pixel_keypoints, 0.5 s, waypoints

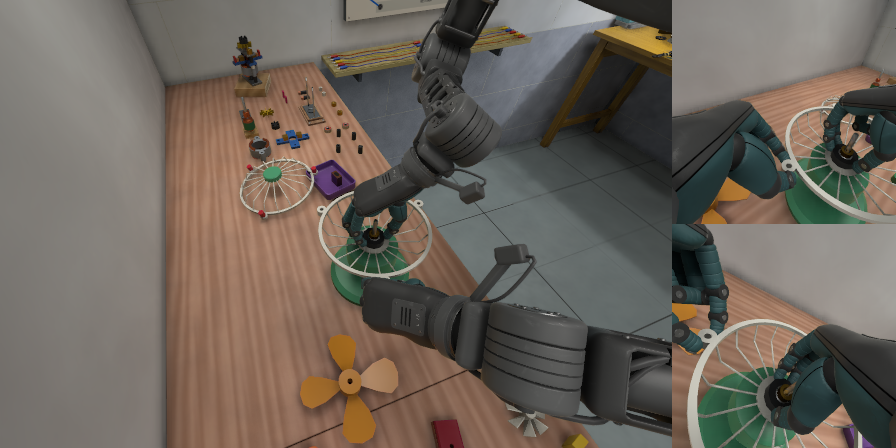R 68 21 547, 2 66 75, -100 5 -2, 30, tips 10 24 124, 25 68 125, 6 71 125, -10 43 56. L 76 90 465, 7 1 100, 100 6 -7, 2, tips 15 -37 124, 16 -62 125, 7 -45 62, -10 -43 55. Base. Camera 560, -1 -64 -76

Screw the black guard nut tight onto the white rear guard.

R543440500547514503527518497t500498500i500502500m500502500r500500500 L560617500559587500541586501t500502500i500498500m500500500r500501501 B500500500
